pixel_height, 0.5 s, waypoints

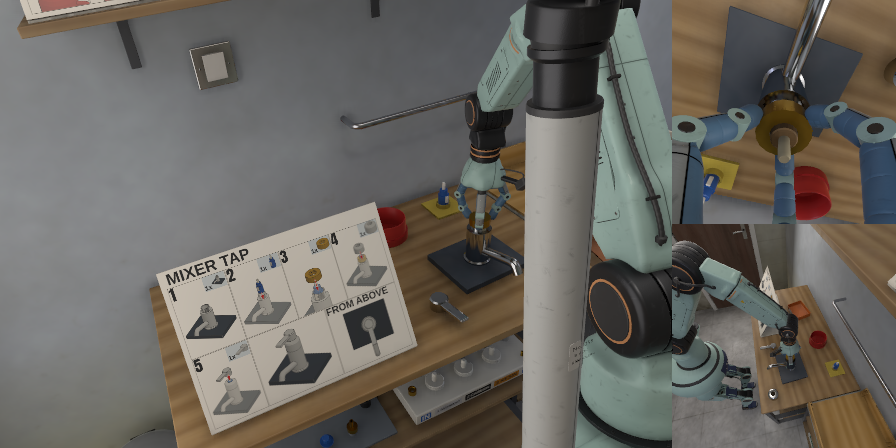R 256 642 924, -1 100 0, -97 -1 -24, 40, tips 0 -28 146, 24 15 146, -25 15 146. Base. Camera 777, -6 56 83, 99 11 0

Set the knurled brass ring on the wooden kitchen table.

R479215137501376500485t500518493i478486489m523486488
